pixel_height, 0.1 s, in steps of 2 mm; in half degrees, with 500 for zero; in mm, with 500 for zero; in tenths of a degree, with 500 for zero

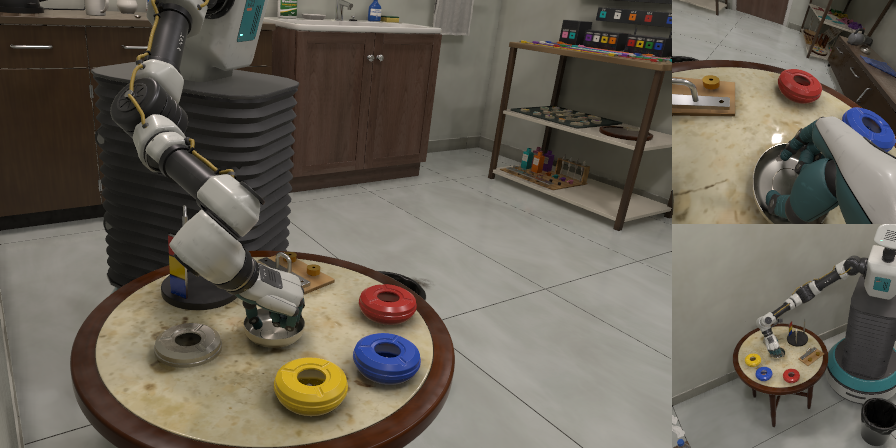R -67 508 815, -5 94 34, 97 -4 24, 24, tips 14 20 124, 15 75 125, 6 43 74, -10 40 66, -21 39 60. Base. Camera 1030, 2 38 93, 100 -6 0

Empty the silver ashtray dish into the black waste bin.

R273320259500500500483t502515498i501484497m500500497r500500498l500500498 B500500500
